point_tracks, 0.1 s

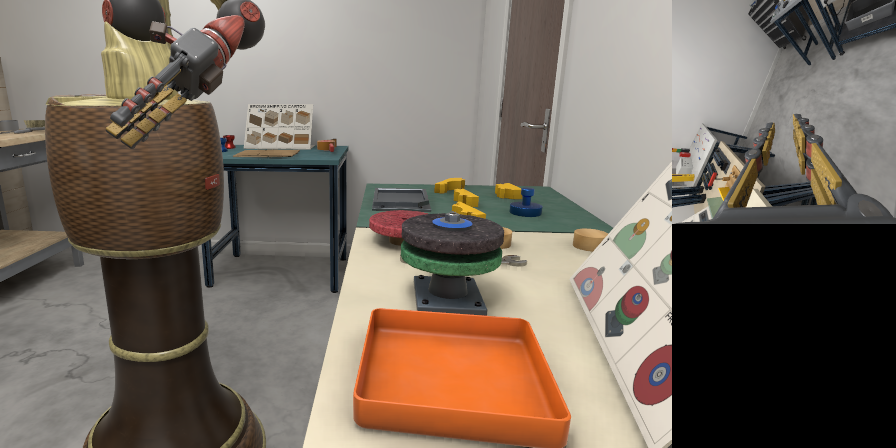R -297 -145 686, -48 71 -50, -30 41 86, 30. Camera 324, 0 -96 -28
0: (180.7, 74.2, 0.747)
1: (124.9, 110.7, 0.665)
2: (127.6, 131.2, 0.708)

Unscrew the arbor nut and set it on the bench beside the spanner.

0: (187.8, 73.9, 0.736)
1: (128.4, 110.2, 0.657)
2: (136.0, 133.4, 0.700)
